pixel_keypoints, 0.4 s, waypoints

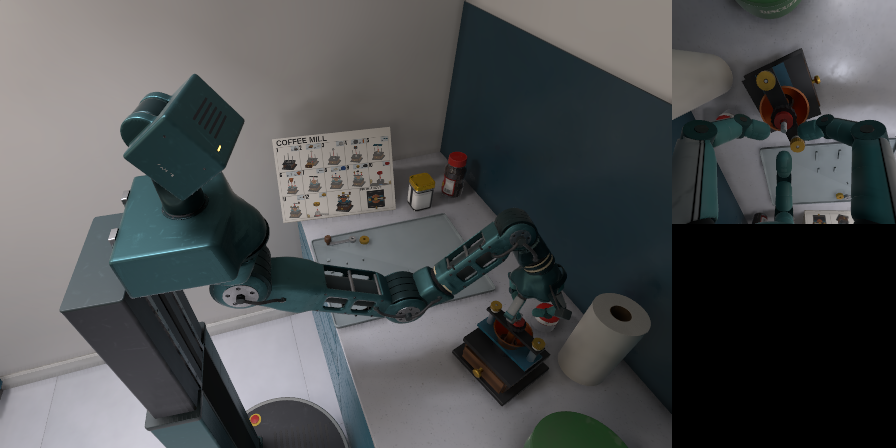R 415 195 890, 4 74 68, -93 -22 30, 35, tips 0 -26 136, 22 13 136, -22 13 137. Base. Camera 991, -4 -73 -68

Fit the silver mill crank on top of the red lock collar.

R703568485701628485671616487t500500500i500500500m500500500 B500500500
